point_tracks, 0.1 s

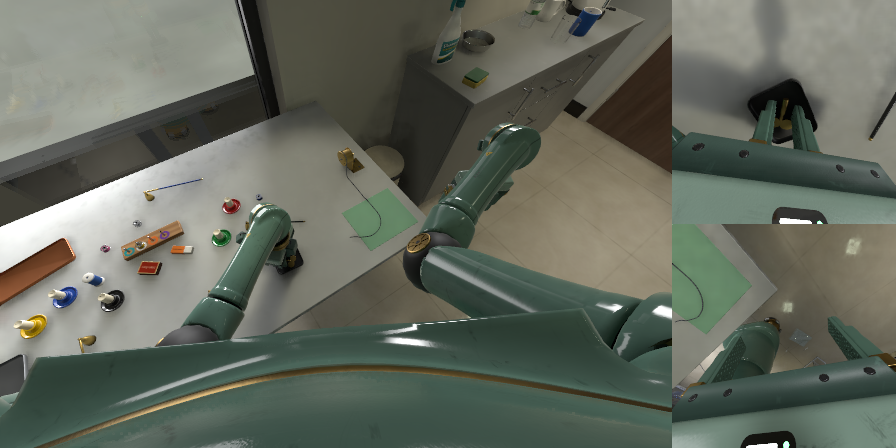R 329 -44 676, 0 49 87, 100 -7 4, 110. L -148 100 760, -1 50 86, 20 -85 49, 22. Base. Camera 728, 0 -49 -87
0: (485.6, 175.8, 0.571)
1: (437.6, 207.8, 0.673)
2: (486.8, 204.2, 0.678)
10: (276.3, 238.8, 0.656)
11: (286.0, 250.9, 0.771)
12: (281.7, 264.1, 0.750)
base: (0.000, 0.000, 0.000)

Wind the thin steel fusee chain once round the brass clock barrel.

10: (275.7, 236.7, 0.647)
11: (285.7, 249.2, 0.761)
12: (281.3, 262.6, 0.740)
